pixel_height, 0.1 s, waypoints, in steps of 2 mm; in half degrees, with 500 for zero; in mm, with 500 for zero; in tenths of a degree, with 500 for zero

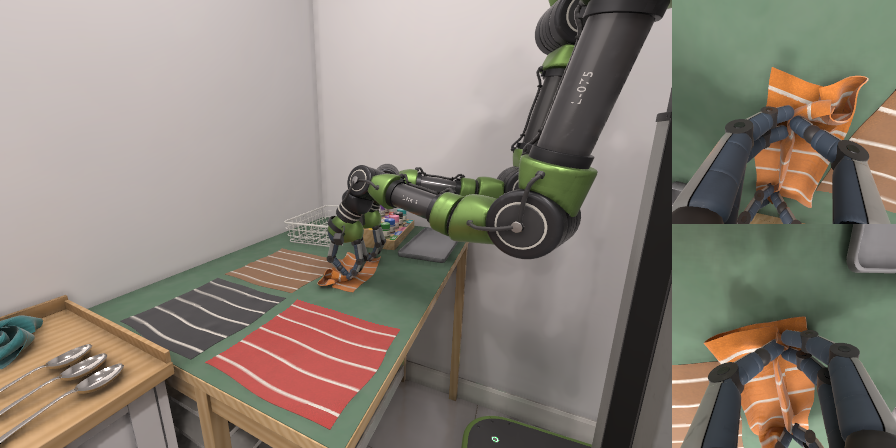R 89 325 889, 8 100 -4, 90 -9 -42, 0, tips 0 -9 144, 12 6 142, -12 3 147. L 26 317 740, 9 100 -1, -94 9 33, 0, tips 0 15 143, 12 2 146, -12 -2 142. Base. Camera 1127, -1 25 97, 100 4 0

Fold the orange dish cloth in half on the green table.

R369254401t500502497i500508503m500500496 L350272405500500500500t500486494i500514493m500505498 B500500500
